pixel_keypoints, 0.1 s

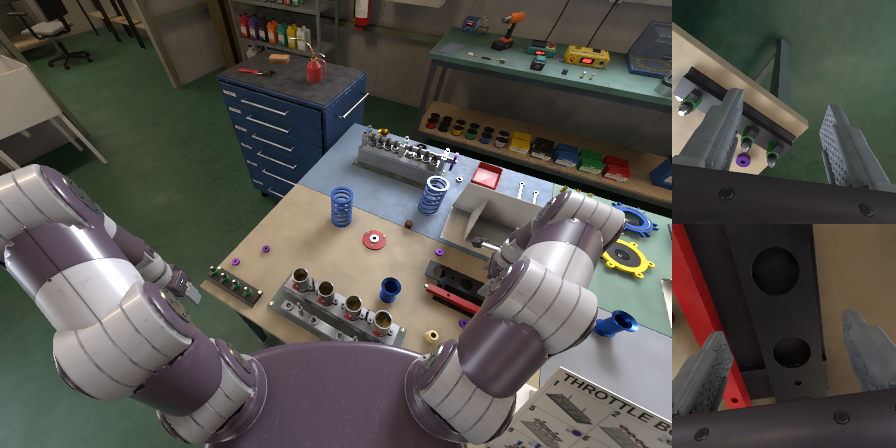R 481 179 824, 0 62 79, 49 -68 54, 88. L -414 202 696, 0 61 79, -100 -1 1, 62. Base. Head 0 52. Camera 1607, 0 -61 -79

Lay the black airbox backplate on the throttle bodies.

R666561522643609520650568519 L323581500332610500362610500 B500500500 E501500
